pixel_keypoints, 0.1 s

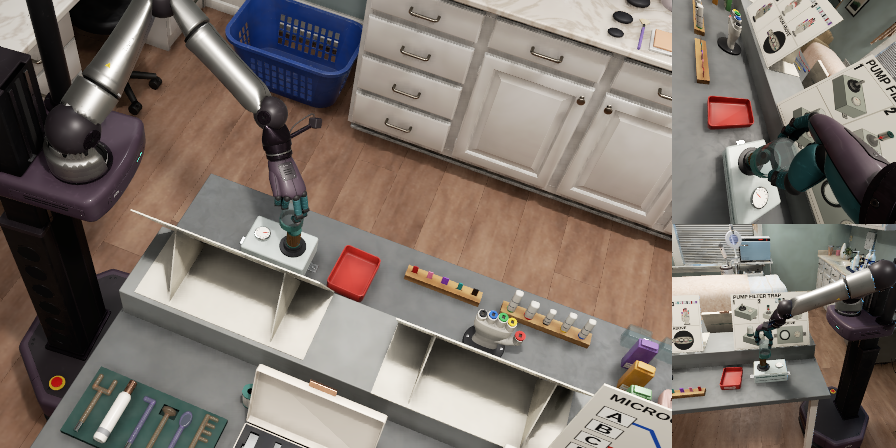R -103 -42 1833, -10 59 80, 43 75 -50, 46, tips 16 16 124, 25 77 125, 6 77 125, -10 43 56, -22 42 51. Base. Camera 2514, 10 -59 -80

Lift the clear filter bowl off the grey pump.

R439395510431433507442455513t504543485i497478495m500479493r500500500l501500501 B500500500
